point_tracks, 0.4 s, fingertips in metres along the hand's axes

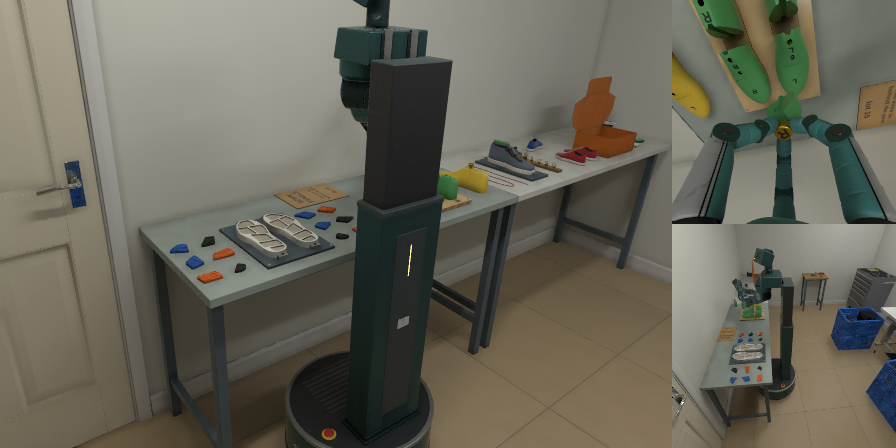R 280 -339 2085, -7 87 50, -99 -12 7, 15, tips 0 -17 151, 14 8 151, -13 7 151. Base. Camera 776, 3 -91 -42
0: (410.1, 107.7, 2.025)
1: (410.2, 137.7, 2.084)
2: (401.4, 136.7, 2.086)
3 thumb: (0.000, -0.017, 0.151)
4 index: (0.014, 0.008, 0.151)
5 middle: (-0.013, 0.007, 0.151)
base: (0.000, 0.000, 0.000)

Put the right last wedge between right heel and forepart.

0: (439.2, 109.7, 2.004)
1: (437.9, 140.6, 2.053)
2: (432.8, 139.9, 2.059)
3 thumb: (0.000, 0.005, 0.139)
4 index: (-0.011, -0.010, 0.133)
5 middle: (0.013, -0.009, 0.133)
